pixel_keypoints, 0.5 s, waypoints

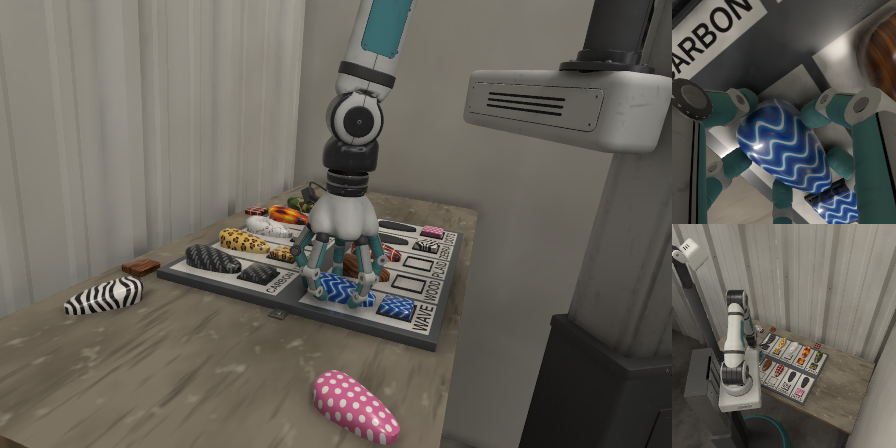R 1 95 680, -9 95 31, 94 19 -29, 73, tips 0 -45 147, 32 -11 144, 27 35 146, -27 35 146, -32 -11 144. Base. Camera 330, 9 -95 -31

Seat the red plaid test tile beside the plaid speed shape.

R501433528463533532525555521t500493500i516495502m503506500r497506500l484495502
